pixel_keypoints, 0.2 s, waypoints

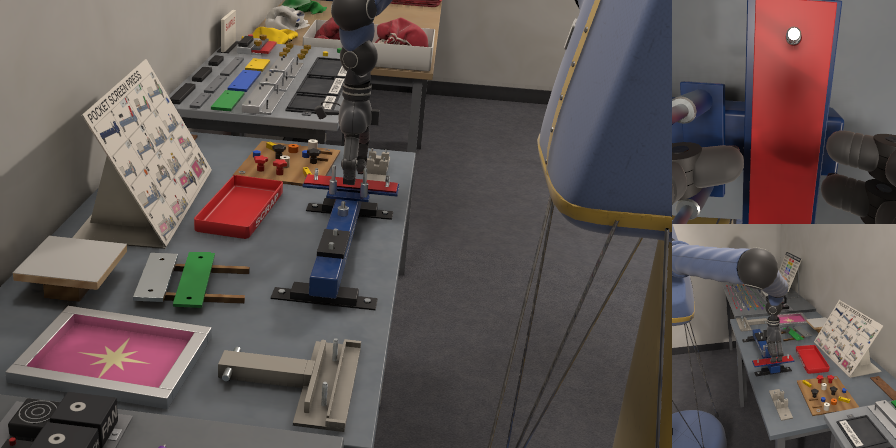R 35 -103 1929, -5 91 42, 13 -41 90, 50, tips 0 -37 161, 15 36 162, -15 36 162. Base. Camera 801, 5 -91 -42

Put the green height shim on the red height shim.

R517325489512413490516397488t500499500i500500500m500500500 B500500500
